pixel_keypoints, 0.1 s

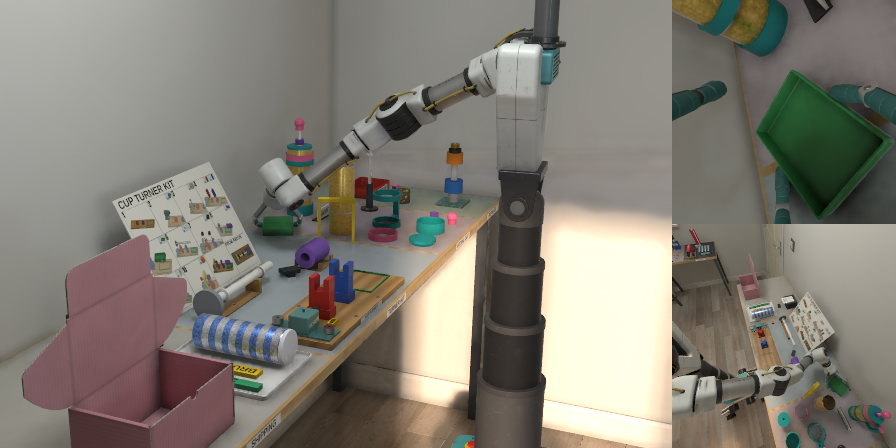R -171 -25 2882, -4 35 93, 2 93 -35, 106, tips 0 -67 199, 49 26 200, -49 27 200. Base. Camera 869, 0 -96 -30

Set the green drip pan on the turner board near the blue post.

R442462500442459499442512501t500500500i491498500m510498500 B500500500
